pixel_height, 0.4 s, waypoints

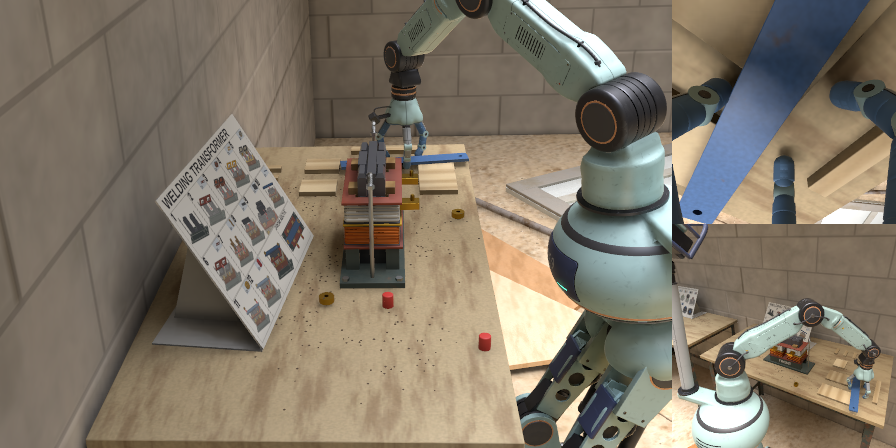R 135 783 2019, -1 100 -2, -8 2 100, 75, tips 0 -48 147, 38 22 146, -39 22 147. Base. Camera 802, -2 43 90, 100 4 0

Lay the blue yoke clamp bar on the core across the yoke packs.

R402155020500500500497t500505500i500500500m500500500 B500500500
